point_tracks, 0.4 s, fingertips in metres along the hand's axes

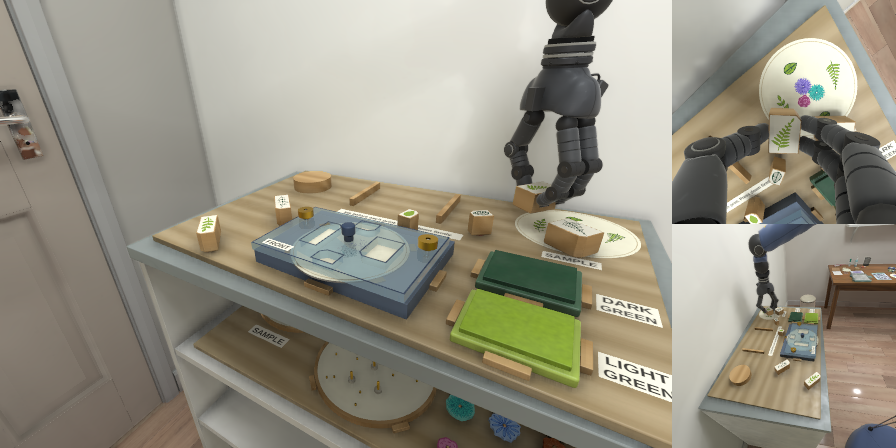R 327 -59 544, 5 90 43, 27 40 -88, 33, tips 0 -28 176, 15 28 178, -15 28 178. Camera 276, -5 -90 -43
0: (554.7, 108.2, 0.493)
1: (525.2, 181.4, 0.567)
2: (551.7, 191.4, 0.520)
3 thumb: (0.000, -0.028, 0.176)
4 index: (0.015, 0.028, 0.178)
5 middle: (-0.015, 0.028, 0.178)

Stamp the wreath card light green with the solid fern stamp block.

0: (559.6, 100.1, 0.424)
1: (533.6, 185.9, 0.492)
2: (544.9, 195.2, 0.458)
3 thumb: (0.000, 0.002, 0.163)
4 index: (0.015, 0.004, 0.169)
5 middle: (-0.015, 0.004, 0.170)
